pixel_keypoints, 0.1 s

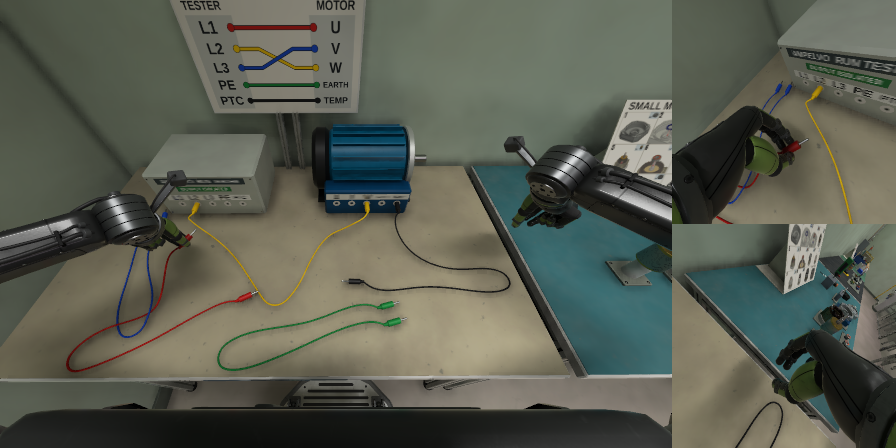R 438 -7 568, -2 56 83, 95 -23 19, 21, tips 15 29 124, 24 65 125, 7 65 125, -10 40 66, -22 39 60. L -371 39 584, 17 48 86, 87 33 -36, 8, tips 15 -34 124, 24 -57 125, 6 -57 125, -10 -42 56, -22 -42 51. Base. Head 0 52. Camera 584, 0 -62 -79

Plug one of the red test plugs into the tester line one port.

R726441500677498499693491501t500500500i500500500m500500500r500501499l500500500 L293477533341512536336510528t502481493i498509497m500509496r500500501l501500500 B500500500
